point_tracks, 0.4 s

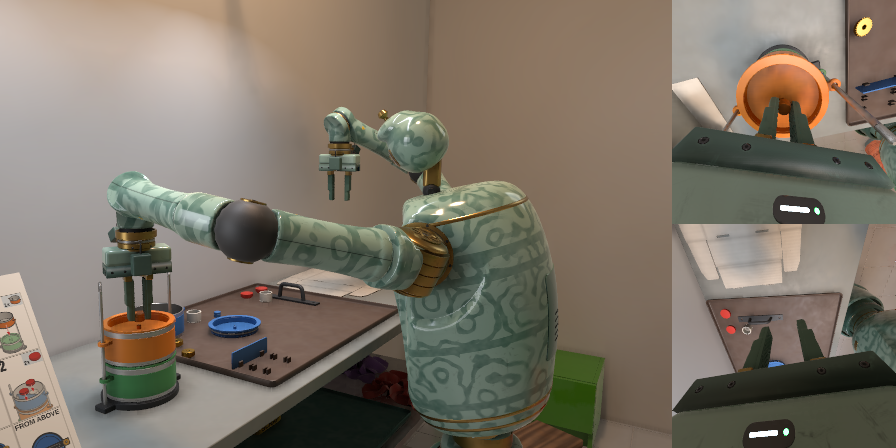R 10 -80 1660, -1 99 14, 94 5 -34, 36. L -355 160 1033, -1 99 14, 87 -6 50, 16. Base. Camera 462, 1 -99 -14
0: (338.7, 153.6, 1.643)
1: (329.4, 194.9, 1.670)
2: (347.6, 195.6, 1.651)
10: (135.7, 246.1, 1.017)
11: (148.5, 310.3, 1.042)
12: (127.7, 313.1, 1.024)
base: (0.000, 0.000, 0.000)

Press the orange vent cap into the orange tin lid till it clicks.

0: (338.7, 153.6, 1.644)
1: (329.4, 194.9, 1.670)
2: (347.6, 195.6, 1.651)
10: (135.2, 250.8, 1.015)
11: (143.4, 315.4, 1.038)
12: (131.9, 317.0, 1.028)
